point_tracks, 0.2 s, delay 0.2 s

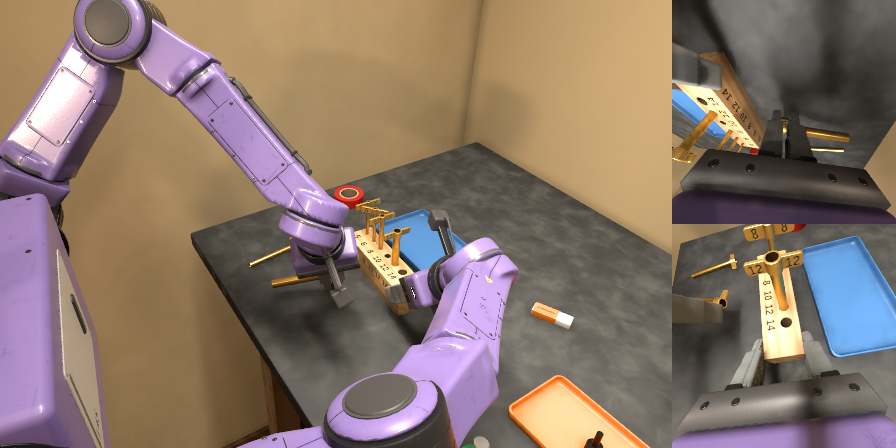R 118 105 903, -32 20 93, 89 -27 36, 50. L -5 88 910, 12 47 88, -98 18 3, 11. Camera 658, -1 -81 -59
0: (445.0, 280.2, 0.792)
1: (389.5, 294.5, 0.891)
2: (425.9, 281.1, 0.916)
10: (322.1, 245.3, 0.805)
11: (322.9, 278.9, 0.911)
12: (341.5, 275.5, 0.910)

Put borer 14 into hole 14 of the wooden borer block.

0: (445.1, 280.0, 0.792)
1: (391.8, 293.7, 0.892)
2: (423.9, 281.9, 0.915)
10: (309.8, 233.1, 0.790)
11: (337.9, 264.5, 0.891)
12: (348.6, 258.6, 0.887)
